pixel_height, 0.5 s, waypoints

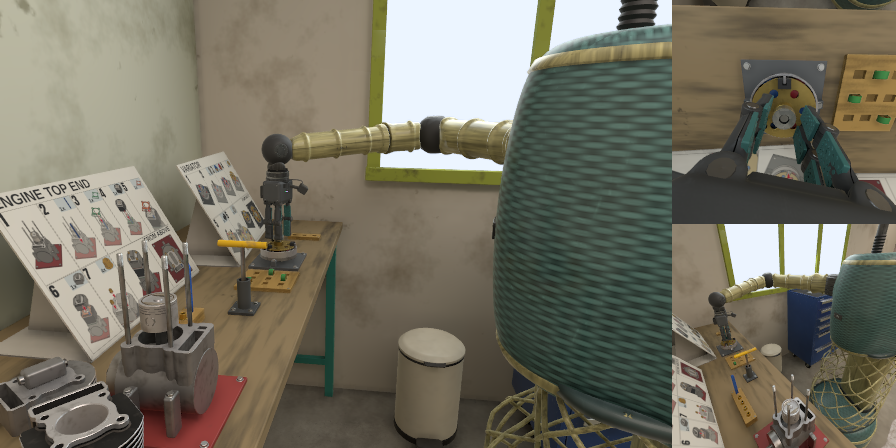R -159 329 1207, 0 100 -1, -37 -1 -93, 39. Base. Camera 422, 0 24 97, 100 -2 0

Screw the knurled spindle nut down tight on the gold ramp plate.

R277230093499470500483 B500500500
